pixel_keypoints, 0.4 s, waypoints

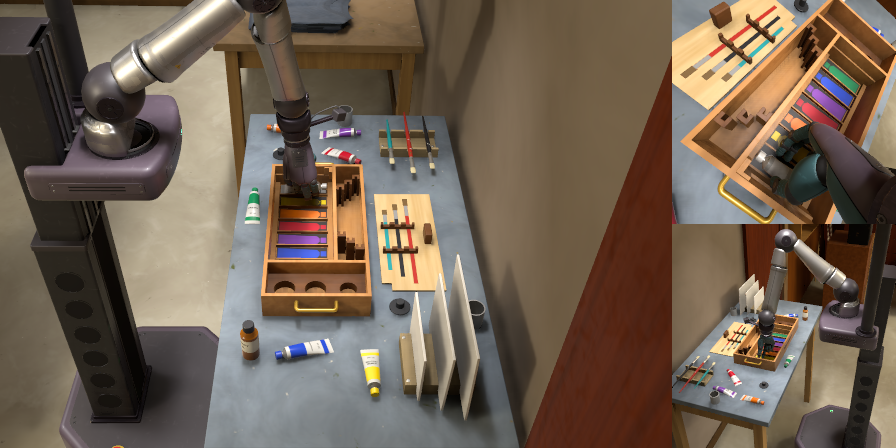R -62 -100 1699, 5 31 95, 10 95 -31, 29, tips 15 25 124, 24 69 126, 7 69 125, -10 42 61, -22 40 55. Base. Camera 1108, 2 -74 -67

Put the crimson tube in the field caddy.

R468404490472415492474452489t500491500i499509500m499509500r500499504l500499504 B500500500
